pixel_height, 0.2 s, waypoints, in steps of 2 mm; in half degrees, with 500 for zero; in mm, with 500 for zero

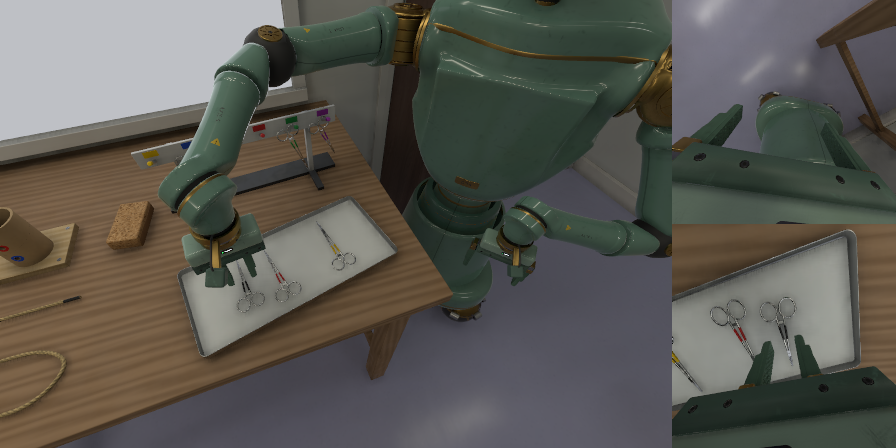R -182 479 271, -1 100 -1, -90 -1 -44, 30. L 387 683 392, 0 100 0, -86 0 51, 110. Camera 1299, -1 78 63, 100 2 0

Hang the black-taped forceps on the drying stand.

R241277405500499500500 L489269308
